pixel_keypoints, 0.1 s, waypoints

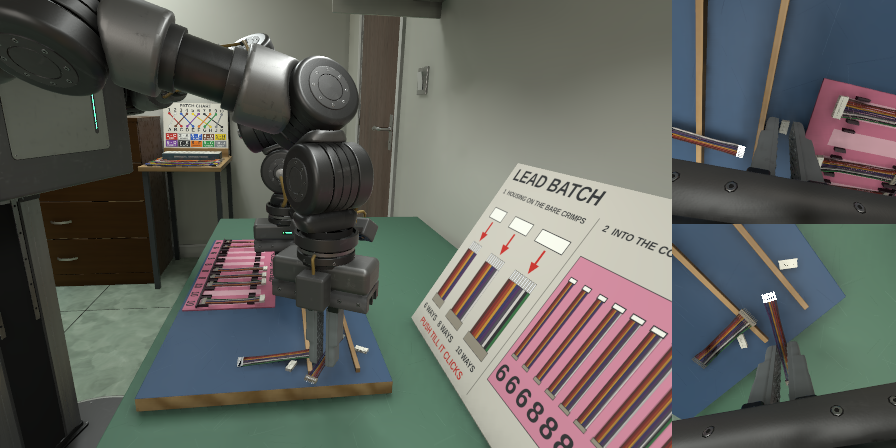R -14 151 468, -2 96 28, 93 12 -33, 9. L -85 110 709, -2 96 28, -99 2 -13, 13. Camera 339, 2 -96 -28

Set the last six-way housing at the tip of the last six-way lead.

R488548503479686500495691507 L452484498444580498462579498
